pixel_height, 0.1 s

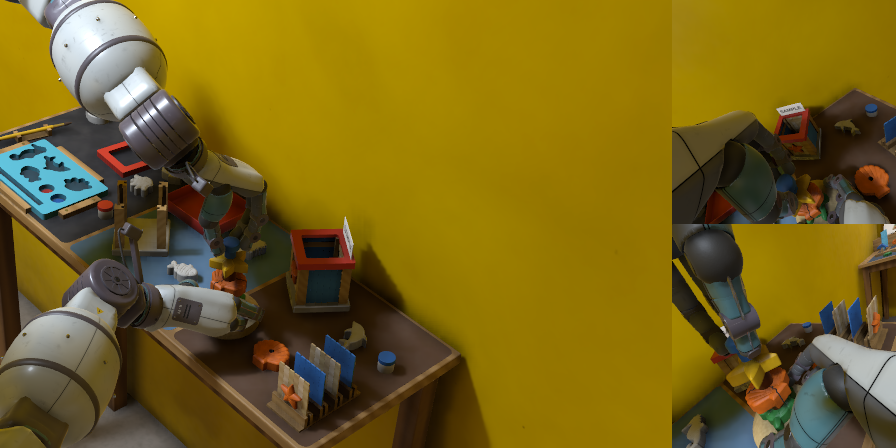R -59 1136 1354, 26 60 76, 94 1 -34, 50, tips 25 9 154, 23 104 155, 9 55 86. L -58 1012 1363, 0 100 1, -75 1 -66, 21, tips 21 -34 153, 34 -76 155, 9 -75 154. Base. Camera 1166, 6 58 81, 100 -10 0

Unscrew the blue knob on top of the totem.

R226308024499500500485t495506500i499495500m500500500 L231238154499541500510t500505500i499493500m500492500 B500500500
